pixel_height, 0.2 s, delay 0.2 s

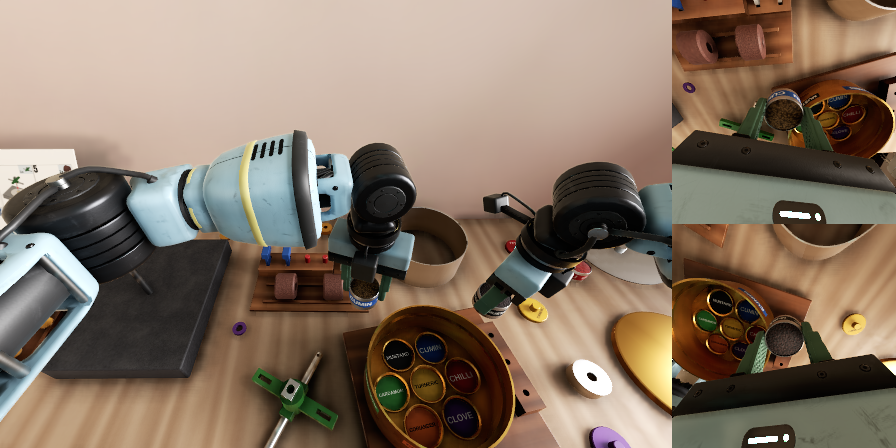R 252 402 252, -10 99 10, 75 1 66, 48. L 47 401 267, -1 100 -1, 95 1 -31, 48. Base. Head 0 44. Camera 554, 0 69 72, 100 0 0

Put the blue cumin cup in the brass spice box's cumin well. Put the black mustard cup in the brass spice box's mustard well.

R491294153500500500491 L363286153500500500490 B482443500 E500500
